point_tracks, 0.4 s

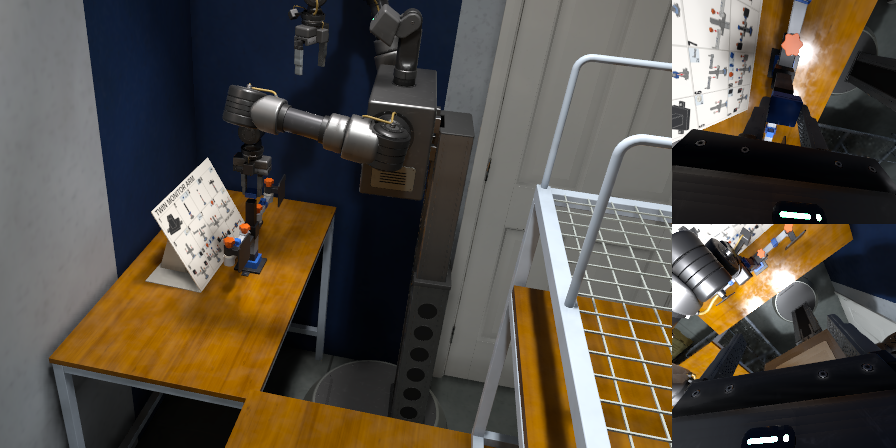R -75 -464 1841, -7 86 50, 53 -39 75, 110. L -266 -103 1984, -7 86 50, 98 15 -12, 37. Base. Camera 2013, 7 -86 -50
0: (311.6, 23.6, 1.781)
1: (296.7, 69.9, 1.792)
2: (321.4, 61.0, 1.890)
10: (251.3, 155.7, 1.924)
11: (259.8, 191.7, 1.981)
12: (242.5, 189.1, 1.987)
base: (0.000, 0.000, 0.000)

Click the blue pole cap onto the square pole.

0: (311.5, 23.7, 1.780)
1: (296.6, 70.0, 1.791)
2: (321.3, 61.1, 1.889)
10: (250.7, 159.0, 1.932)
11: (257.5, 194.6, 1.990)
12: (243.3, 192.3, 1.995)
